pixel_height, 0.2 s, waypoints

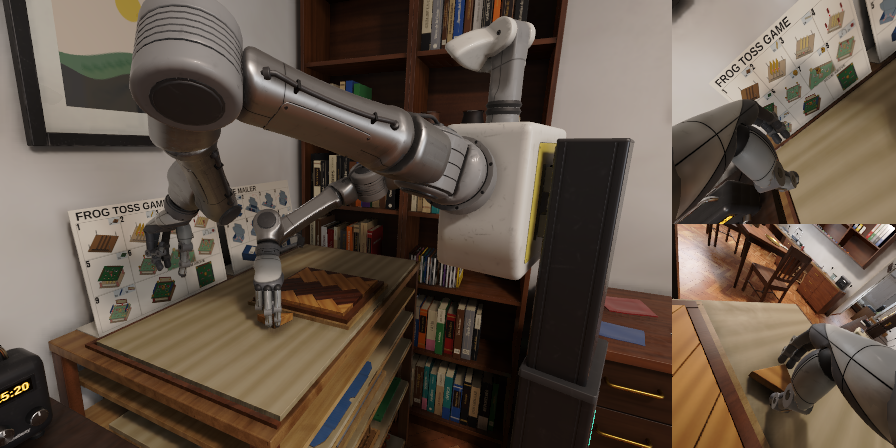R -148 413 812, 1 100 -3, 10 -3 -99, 49, tips 13 19 134, 26 83 135, 7 84 135, -11 44 71. L -356 264 744, -3 100 2, 86 4 -52, 54, tips 13 -16 134, 26 -85 136, 7 -86 135, -11 -44 71. Base. Camera 449, 0 22 98, 100 -1 0

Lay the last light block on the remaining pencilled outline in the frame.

R273314036500500500495t501504500i500496500m500496500r500500500 L172265185500500500499t500501500i500499500m500499500r500500500 B500500500
